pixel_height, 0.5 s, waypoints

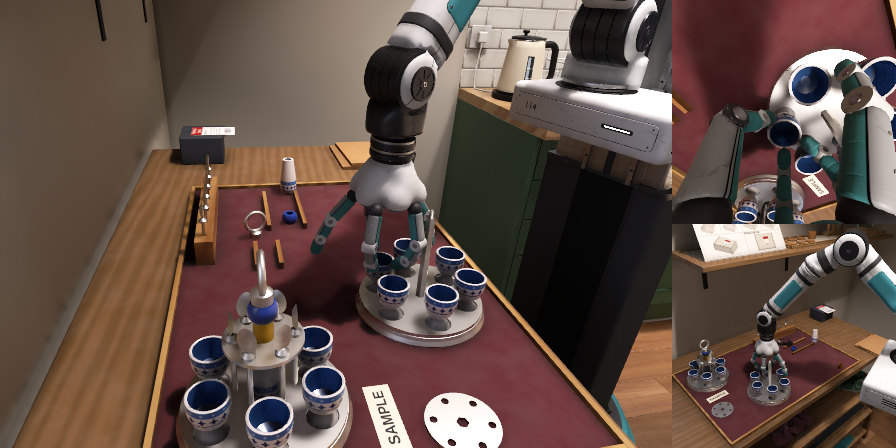R 79 345 595, -1 100 1, 22 2 -97, 44, tips 0 -30 147, 89 -29 145, 18 24 146, -17 24 147, -90 -30 145. Base. Camera 431, 2 45 89, 100 -4 0

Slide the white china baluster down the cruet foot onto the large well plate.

R358181168500500500494t500504500i523492484m498498501r501498500l477493484 B500500500
